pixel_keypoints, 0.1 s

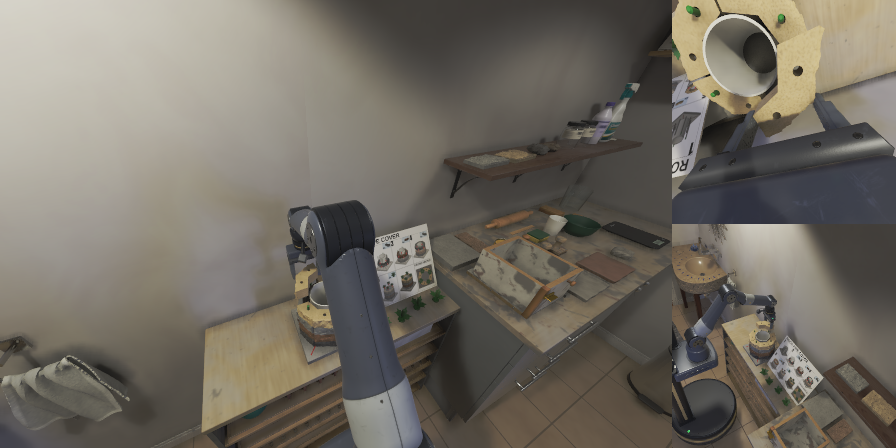R -106 170 806, 0 84 55, -92 21 -32, 79. Base. Camera 829, 0 -84 -54

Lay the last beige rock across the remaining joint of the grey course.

R468529504481564498459572510
